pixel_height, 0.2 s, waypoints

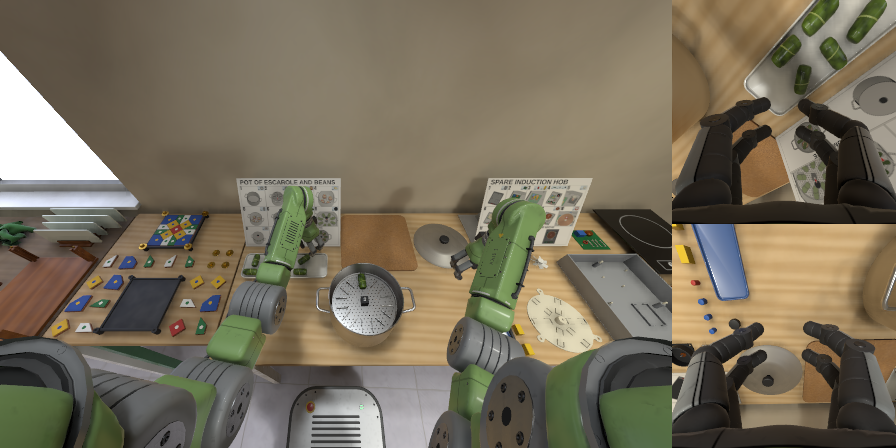R 411 629 343, 0 100 0, -100 0 0, 43, tips 18 -30 146, 18 30 146, -18 30 146, -18 -30 146. L -98 701 487, 5 100 4, -71 1 71, 30, tips 18 23 146, 18 -23 146, -18 -23 146, -18 23 146. Base. Head 0 49. Camera 831, 0 76 65, 100 0 0

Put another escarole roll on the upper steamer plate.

R467270202500500500501t500500500i500501500m500501500r500500500 L305247101501510500499t500500500i500500500m500501500r500500500 B500500500 E499500
